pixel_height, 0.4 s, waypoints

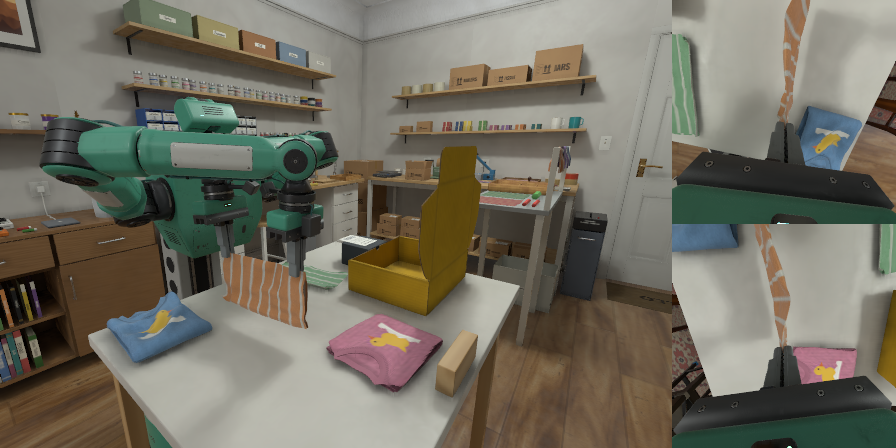R -77 235 569, -4 100 2, 55 0 84, 2. L -246 237 678, 8 100 -6, -56 0 -83, 2. Base. Camera 401, 0 25 97, 100 0 0

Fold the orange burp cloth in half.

R295268166500500500498 L227250164500500500499 B500500500
